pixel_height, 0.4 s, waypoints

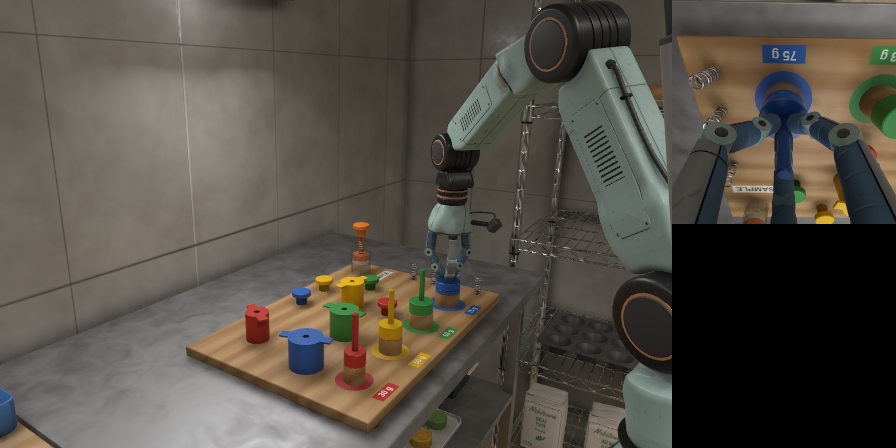R 234 385 1034, 0 100 0, -90 0 -44, 6, tips 0 -12 146, 10 6 146, -8 4 146. Base. Camera 477, 0 26 97, 100 0 0

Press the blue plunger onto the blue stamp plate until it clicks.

R447277080500500500494t500506497i493496496m506496496 B500501500
